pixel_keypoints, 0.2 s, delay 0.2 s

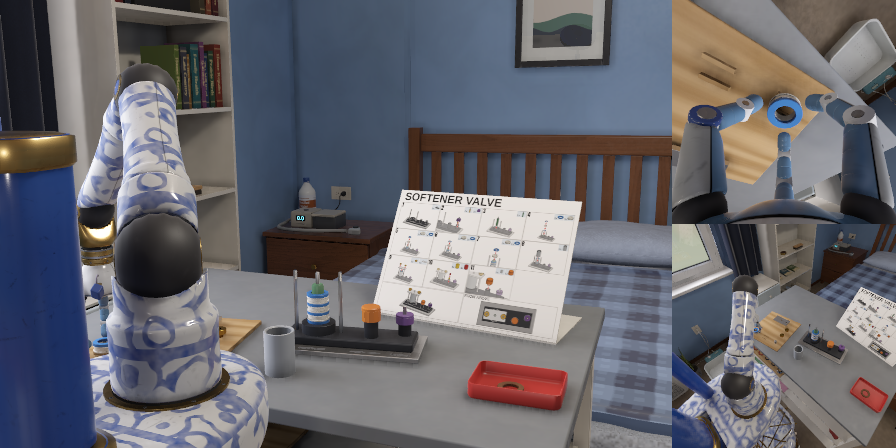R -449 218 1399, 2 98 19, -97 -3 25, 56, tips 0 -36 146, 31 18 146, -31 18 146. Base. Camera 510, -2 -98 -19

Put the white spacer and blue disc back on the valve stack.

R265589502285679504255676501t500506500i494497500m506497500
